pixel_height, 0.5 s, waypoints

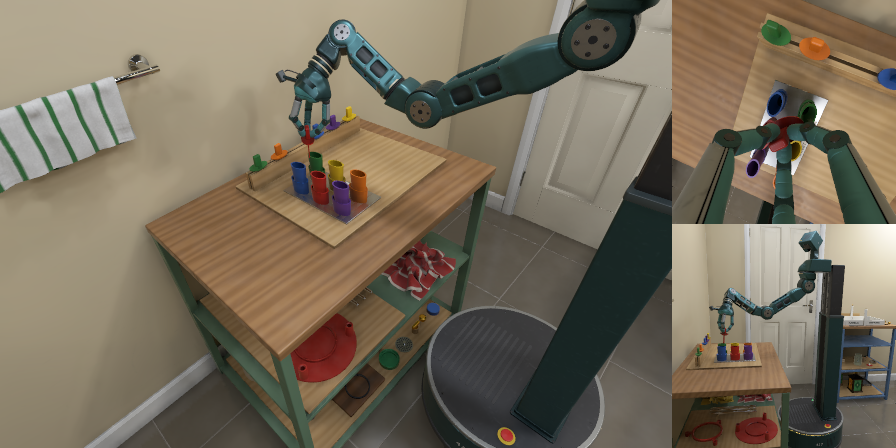R -107 481 959, -22 97 -4, 77 20 60, 11, tips 0 -15 152, 11 7 151, -12 7 151. Base. Camera 679, -4 65 76, 100 6 0

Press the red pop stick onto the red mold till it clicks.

R314144192499452496490t500510495i491494495m509491494 B500500500
